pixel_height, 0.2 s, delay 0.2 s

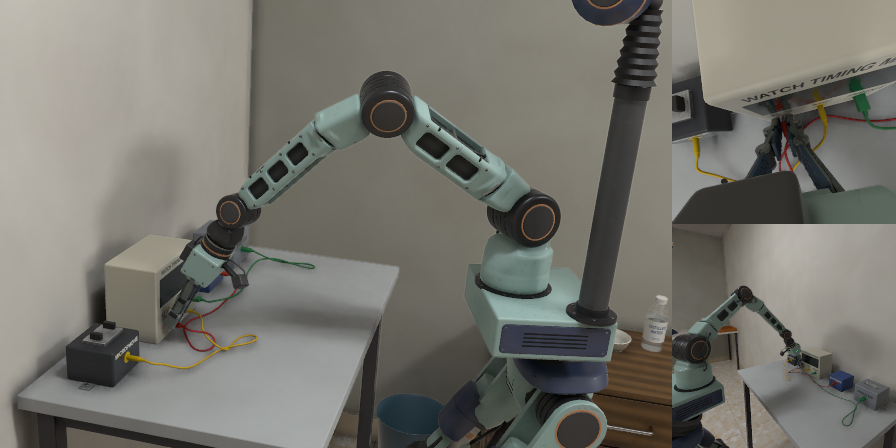R -289 675 1395, -46 88 11, 23 0 97, 10. Base. Camera 727, 2 31 95, 100 -6 0

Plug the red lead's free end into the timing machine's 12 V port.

R182316054500500500491 B500500500
